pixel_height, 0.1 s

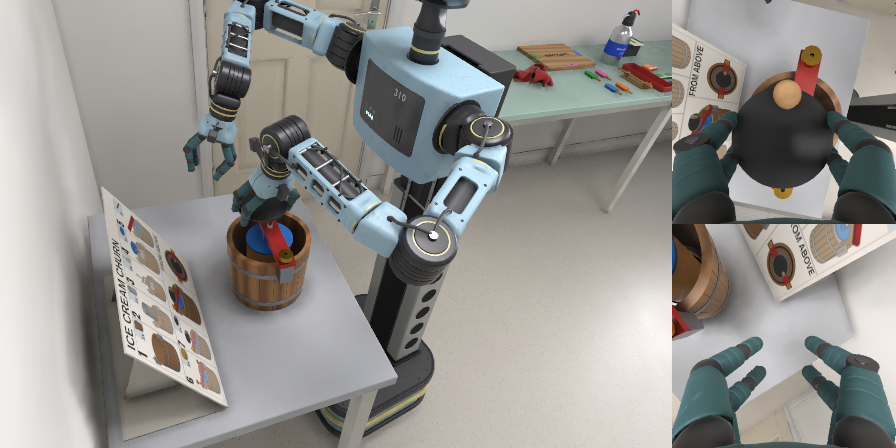R -221 723 973, -26 94 -21, -96 -26 6, 43, tips 18 -29 131, 19 29 131, -19 29 131, -19 -28 130. L -71 692 816, -18 95 27, 82 -1 57, 88, tips 20 50 131, 19 -54 132, -19 -53 132, -19 49 132. Base. Camera 952, 8 66 75, 99 -12 0

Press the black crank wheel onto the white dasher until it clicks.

R205167229500500500499t500500499m500500500r500500500 L269201258503515503485t499447486i502577468m502574471r502429470 B500500500
